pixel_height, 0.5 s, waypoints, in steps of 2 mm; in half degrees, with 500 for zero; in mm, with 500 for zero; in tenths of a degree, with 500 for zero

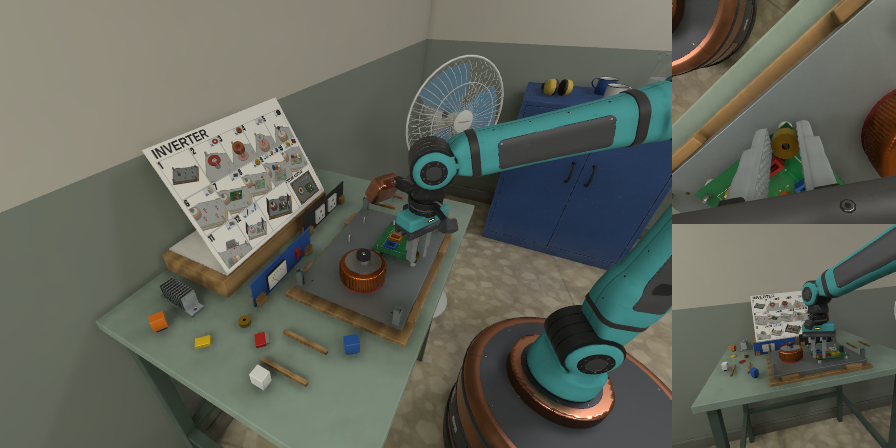R 178 497 580, 0 100 -1, -83 0 -55, 24. Base. Camera 1385, -1 58 82, 100 1 0

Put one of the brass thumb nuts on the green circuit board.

R412253444501636499492 B500500500
